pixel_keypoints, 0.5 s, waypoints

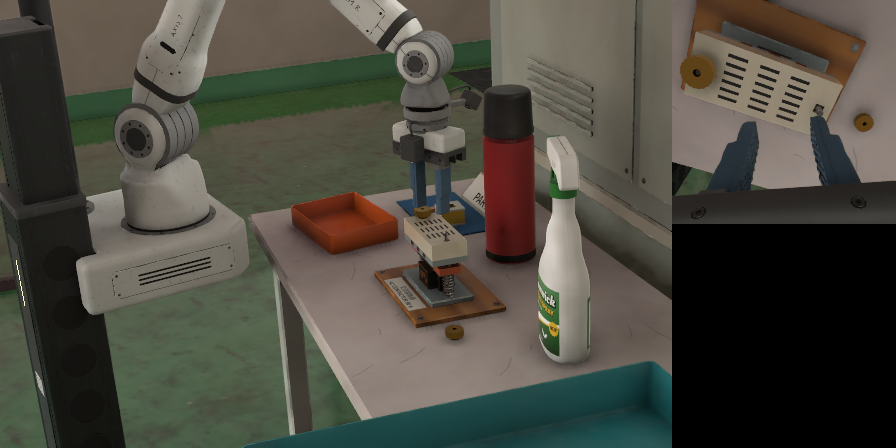R 146 -33 1711, 7 93 35, 65 23 -73, 39. Camera 1553, -8 -93 -36

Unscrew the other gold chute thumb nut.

R581358549584456550585474544
